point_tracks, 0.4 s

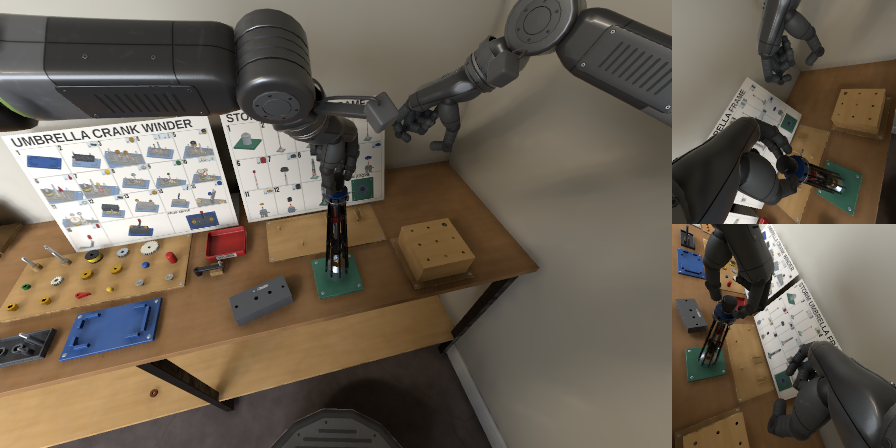R 152 -140 496, 0 67 74, -85 -39 35, 20, tips 17 22 107, 17 72 108, 7 44 74, -10 40 66, -22 39 60. L 2 -73 452, 0 67 74, -43 67 -61, 29, tips 15 -25 124, 24 -69 125, 6 -70 125, -10 -41 64, -22 -40 58. Base. Head 1 44. Camera 592, 0 -67 -74
0: (436.3, 75.5, 0.406)
1: (429.0, 149.3, 0.488)
2: (407.7, 142.9, 0.503)
3: (0.017, 0.022, 0.107)
4: (0.017, 0.072, 0.108)
5: (0.007, 0.044, 0.074)
6: (-0.010, 0.040, 0.066)
7: (-0.022, 0.039, 0.060)
10: (336.5, 108.0, 0.363)
11: (329.7, 187.7, 0.437)
12: (342.5, 170.8, 0.467)
13: (0.015, -0.025, 0.124)
14: (0.024, -0.069, 0.125)
15: (0.006, -0.070, 0.125)
16: (-0.010, -0.041, 0.064)
17: (-0.022, -0.040, 0.058)
base: (0.000, 0.000, 0.000)
head: (0.019, 0.766)

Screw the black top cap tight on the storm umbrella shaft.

0: (436.9, 75.2, 0.406)
1: (429.4, 149.1, 0.488)
2: (408.1, 142.7, 0.502)
4: (0.017, 0.072, 0.107)
5: (0.007, 0.044, 0.073)
7: (-0.021, 0.039, 0.060)
10: (337.0, 107.4, 0.363)
11: (343.4, 186.8, 0.438)
12: (330.7, 170.7, 0.467)
13: (0.015, -0.028, 0.124)
14: (0.024, -0.067, 0.125)
15: (0.006, -0.068, 0.125)
16: (-0.010, -0.040, 0.067)
17: (-0.021, -0.039, 0.059)
head: (0.017, 0.765)
